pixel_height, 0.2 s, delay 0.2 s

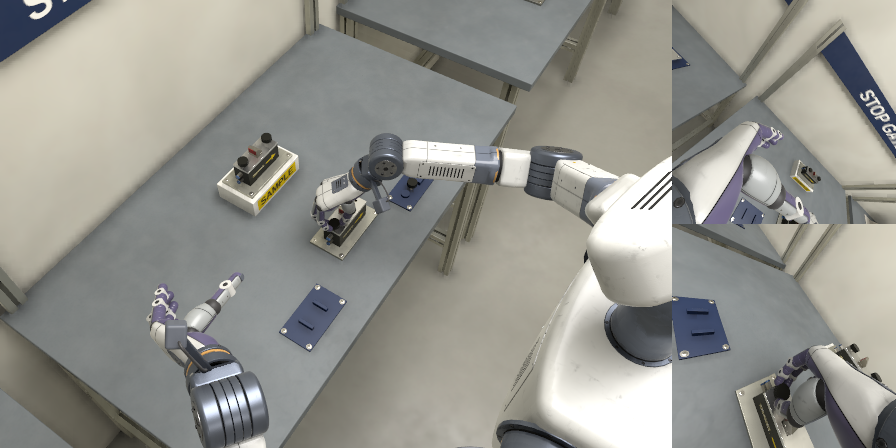R -7 1100 780, 0 100 -1, -100 0 -7, 15, tips 10 30 124, 24 58 124, 7 63 125, -10 40 59, -21 40 53. L -190 732 413, 15 25 96, 92 -39 -4, 96, tips 15 12 123, 21 -106 124, 4 -106 125, -13 -107 122, -28 -104 102. Camera 1175, 0 82 58, 100 0 0

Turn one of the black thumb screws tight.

R333222076501549500485t512528489i497492497m498484493r500502497l500501498 L197286443
